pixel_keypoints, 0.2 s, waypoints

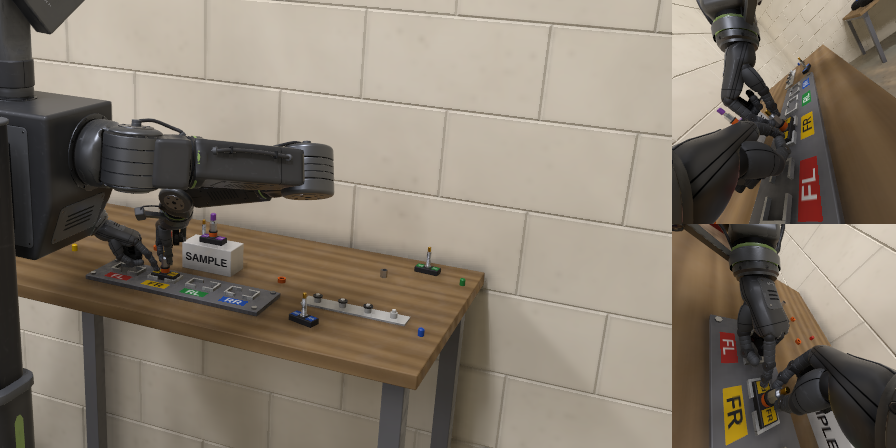R -354 71 1798, -5 95 31, -35 -31 88, 0, tips 6 31 105, 20 48 106, 5 38 59, -8 34 52, -18 34 47. L -430 99 1824, 17 93 32, -98 18 -1, 0, tips 27 -65 79, 24 -92 102, 5 -34 54, -9 -32 49, -19 -31 46. Base. Camera 1567, 5 -95 -31

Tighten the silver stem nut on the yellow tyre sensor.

R330467500331552500329547500t510511496i498490496m500500499r500500499l500500500 L284491501292572501302569501t500500500i500507502m500501500r500500500l500500500 B500500500
